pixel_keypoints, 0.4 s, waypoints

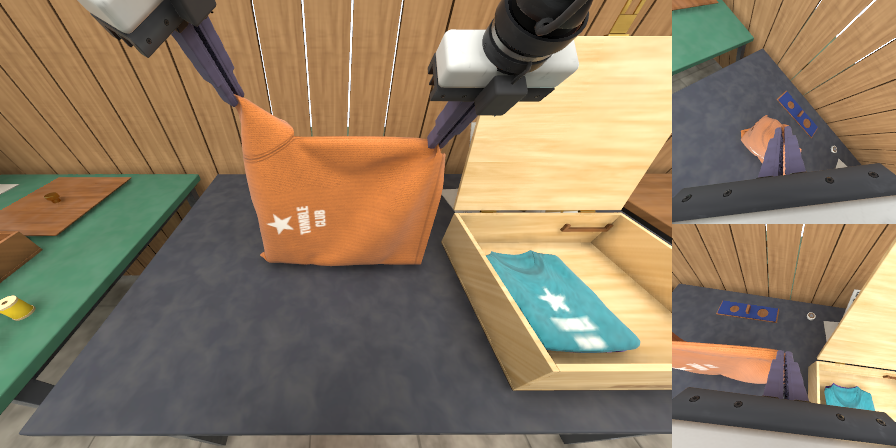R 174 -146 384, 0 17 99, 100 0 0, 3. L -158 -198 336, 0 18 98, 54 -83 15, 4. Base. Head 0 42. Camera 1286, 0 -74 -67

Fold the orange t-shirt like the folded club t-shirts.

R644346503595422493606422493 L338233501399349496387369485 B500500500 E501500
